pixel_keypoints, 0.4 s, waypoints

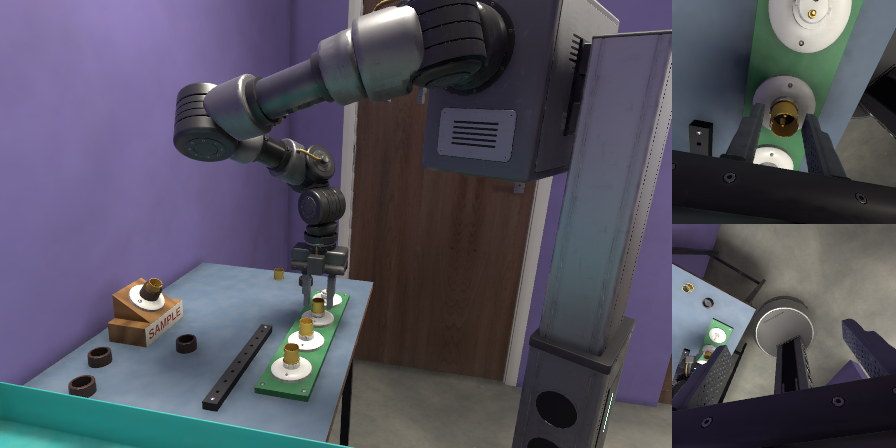R 189 -345 1182, -4 96 26, 84 -10 53, 110. L -37 164 910, -4 97 26, 98 9 -17, 38. Camera 453, 4 -96 -26

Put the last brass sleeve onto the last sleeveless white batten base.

R571243500 L481510505495594503464588506
